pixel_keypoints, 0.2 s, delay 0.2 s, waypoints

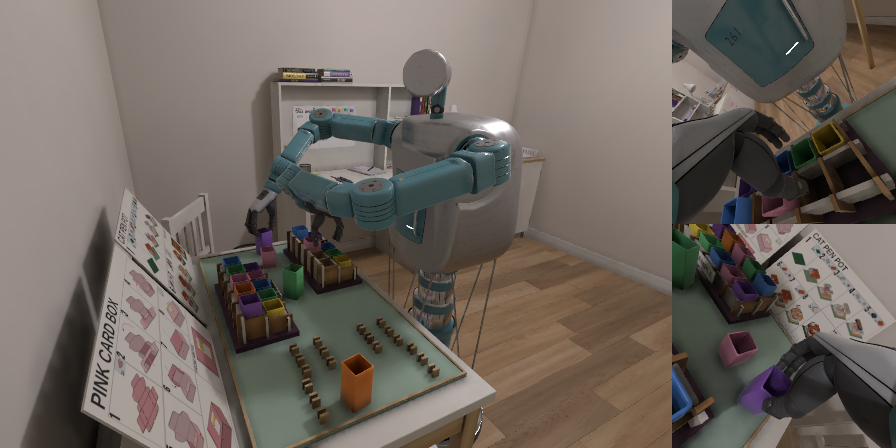R -249 21 1211, -2 93 37, -71 24 -66, 41, tips 15 16 125, 24 72 125, 6 72 126. L -29 46 1081, -2 92 38, -79 22 -57, 60, tips 15 -9 125, 24 -84 126, 6 -84 126. Base. Camera 564, 2 -93 -37

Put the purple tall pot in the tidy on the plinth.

R424457500432505495420510504t500510498i500498500m500496498 L469461474462527460477510489t500501500i500499500m500499500 B500500500
